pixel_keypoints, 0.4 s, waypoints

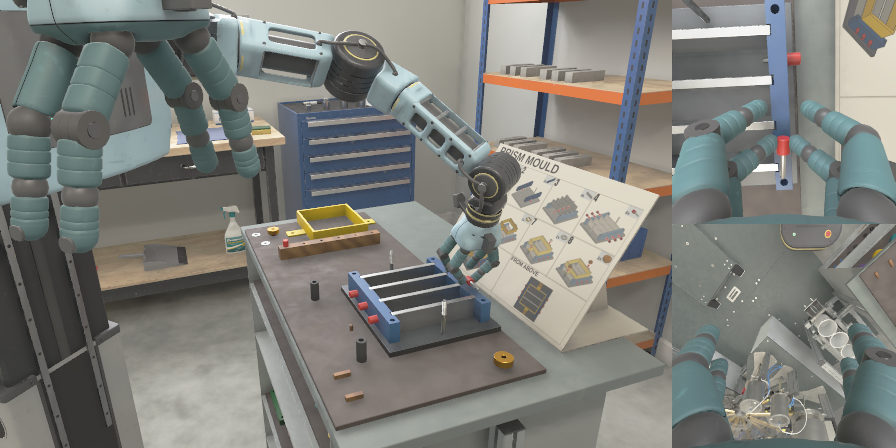R -107 -25 300, 3 93 37, 46 -34 82, 112, tips 19 -66 131, 19 66 131, -19 66 131, -19 -66 131. L 247 90 983, -6 76 65, 96 -13 23, 29, tips 18 22 131, 19 -23 131, -19 -13 129, -19 12 129. Base. Camera 539, -3 -93 -37

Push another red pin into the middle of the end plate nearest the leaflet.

R279116500 L640482522651560498622554527t500500500i500500500m500514494r500487494 B500500500
